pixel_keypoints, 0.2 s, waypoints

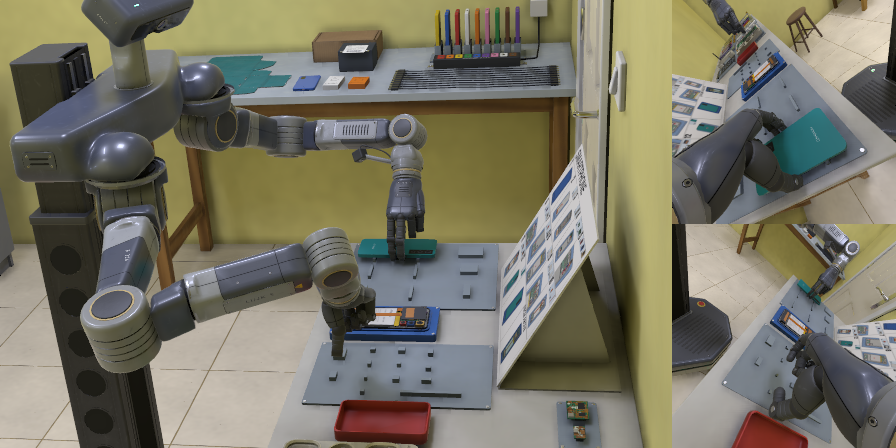R 10 190 1584, 8 91 40, 14 -41 90, 28, tips 16 17 107, 16 77 108, 6 44 74, -10 40 66, -21 39 59. L 132 45 2071, 7 92 39, 17 -40 90, 72, tips 15 -3 125, 24 -90 125, 6 -91 125, -10 -40 59, -21 -40 53. Base. Camera 895, -8 -91 -40

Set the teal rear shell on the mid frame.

R499577500503690499507665501t500500500i500500500m500500500r500500500l501500499 L559446498565515495561538502t501480499i499511500m500511499r500499499l500499499
